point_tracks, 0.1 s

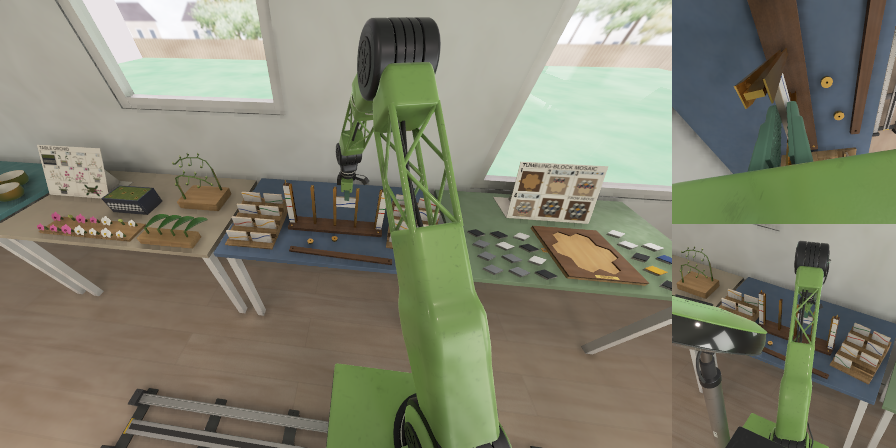R 52 -116 1058, 1 67 74, -12 74 -67, 10. Base. Camera 1588, 0 -72 -70
0: (346.7, 177.6, 0.969)
1: (346.2, 196.4, 1.068)
2: (345.7, 200.6, 1.048)
base: (0.000, 0.000, 0.000)

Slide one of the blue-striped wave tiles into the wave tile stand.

0: (346.3, 187.7, 1.004)
1: (345.8, 204.9, 1.103)
2: (345.4, 208.8, 1.086)
